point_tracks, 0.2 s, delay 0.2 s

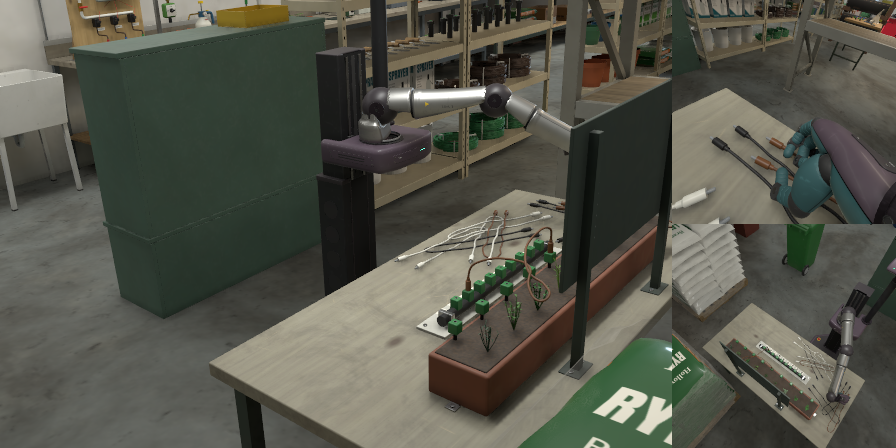R 738 -74 2204, -33 79 52, 44 -36 82, 6, tips 18 32 106, 18 63 108, 6 43 75, -10 40 66, -22 39 60. Base. Camera 845, -6 -92 -38
0: (589.2, 167.9, 2.141)
1: (568.8, 200.8, 2.193)
2: (570.2, 198.0, 2.214)
3: (0.018, 0.032, 0.106)
4: (0.018, 0.063, 0.108)
5: (0.006, 0.043, 0.075)
6: (-0.010, 0.040, 0.066)
7: (-0.022, 0.039, 0.060)
base: (0.000, 0.000, 0.000)

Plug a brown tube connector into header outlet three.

0: (579.4, 174.5, 2.162)
1: (559.2, 206.2, 2.220)
2: (561.4, 203.5, 2.240)
3: (0.017, 0.032, 0.107)
4: (0.017, 0.062, 0.108)
6: (-0.010, 0.040, 0.065)
7: (-0.021, 0.040, 0.059)
